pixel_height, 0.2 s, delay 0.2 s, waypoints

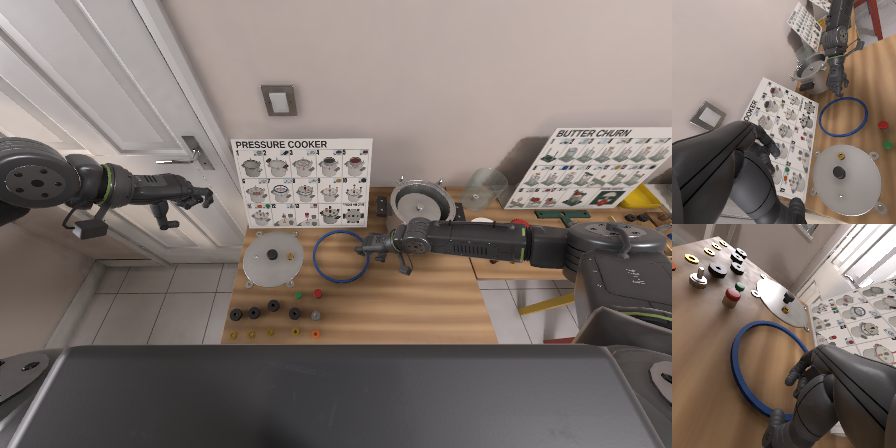R 105 647 280, 0 100 -1, -94 0 34, 18, tips 13 18 90, 14 60 91, 5 36 62, -8 34 55, -17 33 50. L -283 370 249, 0 100 0, -73 0 -69, 33, tips 13 -7 94, 13 -69 92, 5 -37 62, -8 -34 55, -18 -33 50. Base. Head 0 58. Camera 694, 0 85 53, 100 0 0

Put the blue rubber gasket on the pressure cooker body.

R367260028501501500494t501504500i501494499m500500500r500500500l500500500 L236225252500540500490t500494497i501507500m500500500r499500500l500500499 B499501500 E501500
